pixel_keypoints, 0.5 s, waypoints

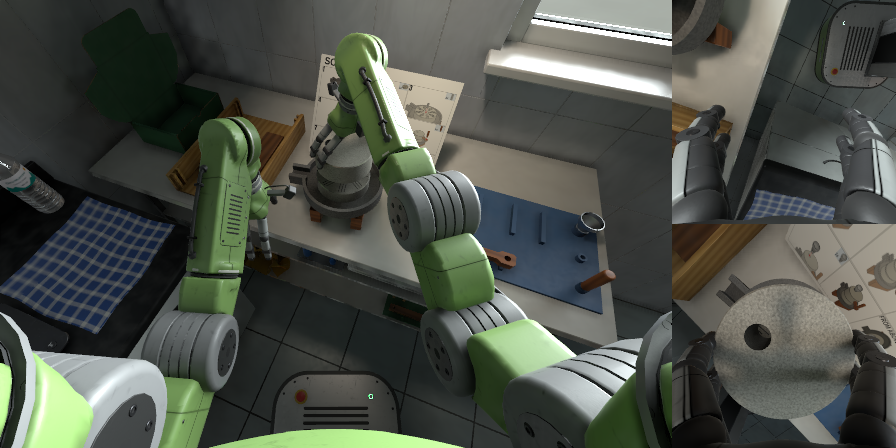R 19 -193 751, -10 38 92, 85 -45 28, 126, tips 20 -77 144, 18 77 144, -18 79 143, -18 -79 143. L -169 5 687, 0 53 85, 2 85 -53, 126, tips 18 74 147, 18 -74 147, -18 -74 147, -18 74 147. Base. Camera 744, 0 -53 -85

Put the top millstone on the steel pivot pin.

R512335499483401501528371498t498536507i500440505m500441506r500560506 L414455497423545497430464497
